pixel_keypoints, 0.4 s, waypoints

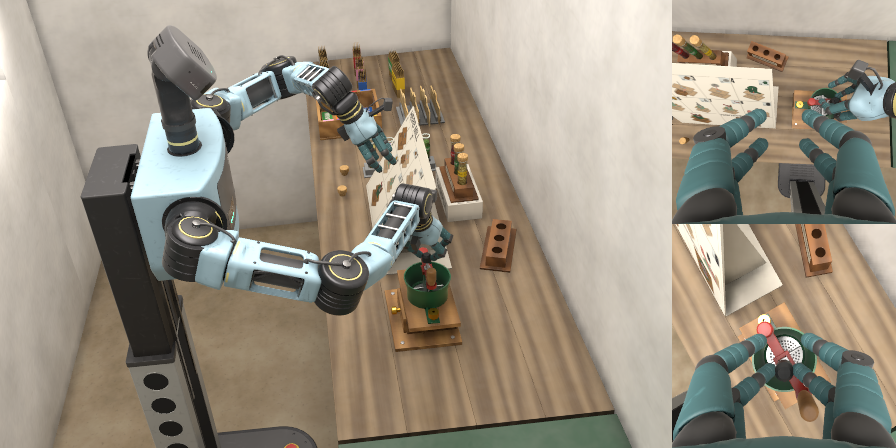R 217 57 1838, 25 48 84, 90 20 -38, 35, tips 18 -25 131, 19 26 131, -19 17 130, -19 -17 129. L 109 -155 1831, 53 64 55, 11 59 -80, 36, tips 18 26 132, 19 -26 131, -19 -26 131, -19 26 131. Base. Camera 2175, -8 -80 -60

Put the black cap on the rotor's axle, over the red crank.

R584499501579532502604541501i500500500m500491496r500509497 L519344500i500500500m500500500r500500500 B500500500
